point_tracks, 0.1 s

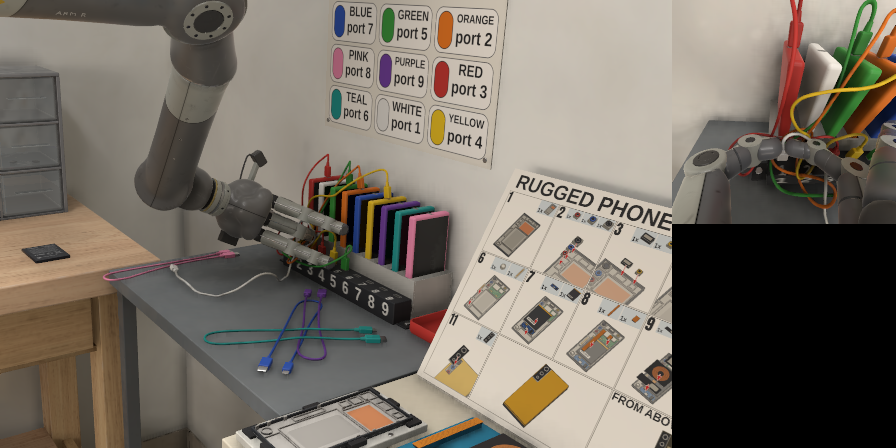R -59 15 1369, 76 31 56, 53 20 -83, 2, tips 0 -14 157, 30 123 159, 0 11 159, -30 123 159. Base. Camera 473, 4 -96 -29
0: (247.4, 209.7, 1.302)
1: (299.6, 230.0, 1.378)
2: (305.5, 232.5, 1.360)
3: (0.000, -0.014, 0.157)
4: (0.030, 0.123, 0.159)
5: (0.000, 0.011, 0.159)
6: (-0.030, 0.123, 0.159)
base: (0.000, 0.000, 0.000)

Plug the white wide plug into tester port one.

0: (248.0, 212.9, 1.303)
1: (300.0, 233.3, 1.379)
2: (305.9, 235.9, 1.361)
3: (0.000, -0.014, 0.158)
5: (0.000, 0.011, 0.160)
6: (-0.030, 0.122, 0.159)
